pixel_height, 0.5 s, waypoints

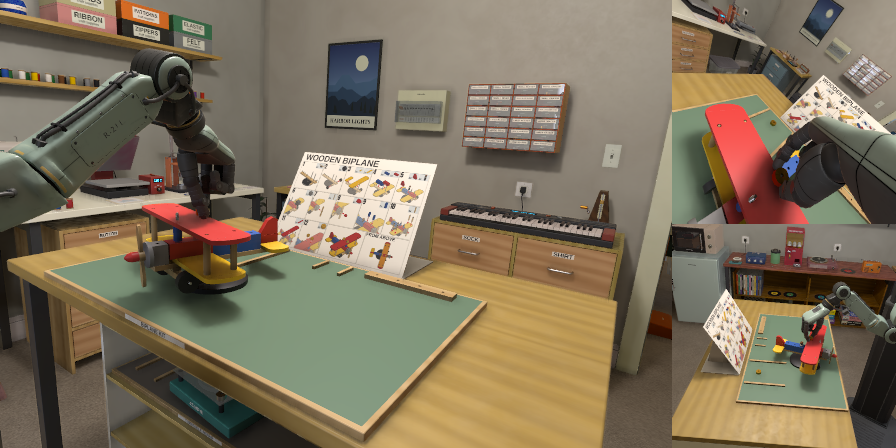R -250 162 809, -1 100 1, 32 -1 95, 1, tips 6 43 148, 33 72 150, 8 54 85, -14 50 75. Base. Camera 332, 1 22 98, 100 -5 0

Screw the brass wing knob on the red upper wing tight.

R202207169500500500514t511491500i490510500m500500500r500500499 B500500500
